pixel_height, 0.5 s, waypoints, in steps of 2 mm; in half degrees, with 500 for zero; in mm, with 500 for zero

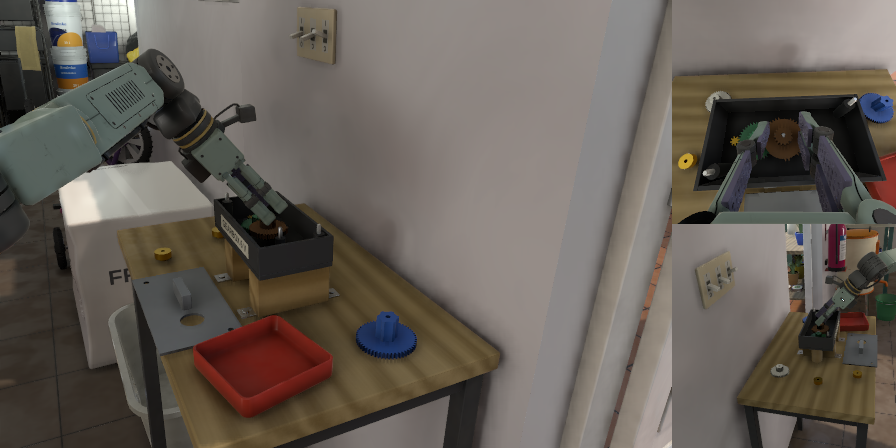R -102 298 809, 58 77 27, 42 0 -91, 37. Camera 1214, 1 38 93, 100 -3 0

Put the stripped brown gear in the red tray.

R264209452500500500482
